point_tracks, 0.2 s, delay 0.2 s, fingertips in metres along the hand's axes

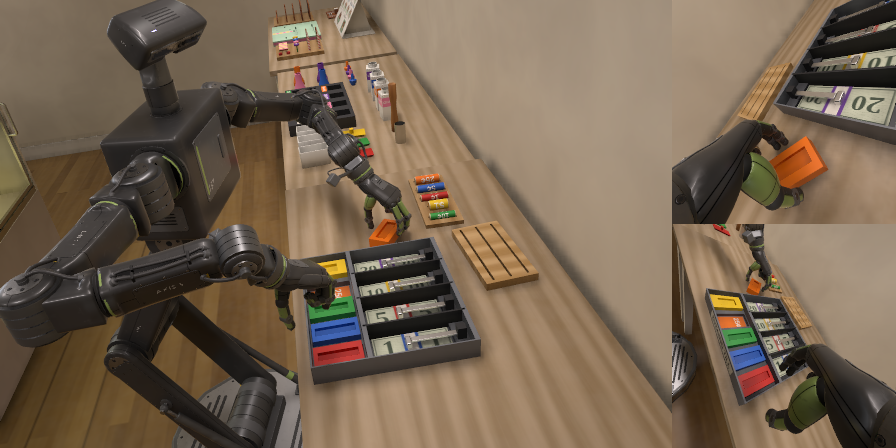R -51 154 1021, 13 84 53, 73 -44 53, 59, tips 15 10 124, 24 84 125, 7 84 126, -10 40 66, -21 39 59. L 127 7 1485, 11 84 53, -88 -16 44, 66, tips 15 -6 124, 24 -87 126, 6 -88 125, -10 -41 66, -21 -39 60. Base. Camera 847, -12 -84 -53
0: (294.6, 255.2, 0.958)
1: (288.7, 322.5, 1.000)
2: (322.4, 299.1, 1.042)
3 thumb: (0.015, 0.010, 0.124)
4 index: (0.024, 0.084, 0.125)
5 middle: (0.007, 0.084, 0.126)
6 ring: (-0.010, 0.040, 0.066)
7 little: (-0.021, 0.039, 0.059)
10: (381.2, 184.7, 1.422)
11: (369.3, 223.2, 1.504)
12: (400.3, 228.5, 1.466)
13 thumb: (0.015, -0.006, 0.124)
14 index: (0.024, -0.087, 0.126)
15 middle: (0.006, -0.088, 0.125)
16 ring: (-0.010, -0.041, 0.066)
17 little: (-0.021, -0.039, 0.060)
base: (0.000, 0.000, 0.000)

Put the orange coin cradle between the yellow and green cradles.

0: (294.3, 255.4, 0.958)
1: (288.6, 322.6, 1.000)
2: (322.2, 299.3, 1.041)
5 middle: (0.007, 0.083, 0.126)
6 ring: (-0.010, 0.041, 0.066)
10: (381.3, 187.8, 1.427)
11: (370.0, 226.1, 1.509)
12: (400.4, 231.2, 1.471)
13 thumb: (0.015, -0.009, 0.124)
14 index: (0.024, -0.086, 0.126)
15 middle: (0.006, -0.085, 0.125)
17 little: (-0.022, -0.039, 0.059)
